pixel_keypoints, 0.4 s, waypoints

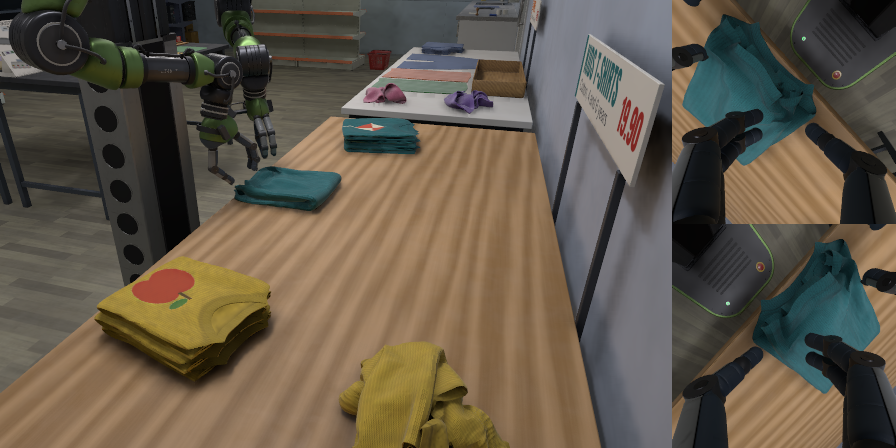R -231 -128 1206, 34 75 56, 75 -58 32, 46, tips 0 -32 146, 12 31 147, -12 31 147. L -187 -194 1337, 20 97 12, -33 -5 94, 46, tips 0 32 145, 12 -31 147, -12 -31 146. Base. Camera 504, 0 -89 -45

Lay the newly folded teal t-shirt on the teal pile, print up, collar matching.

R394376502396452498422431507t500495500i500505500m500505500 L431342501433407513437411508t500505500i500495500m500495500 B500500500
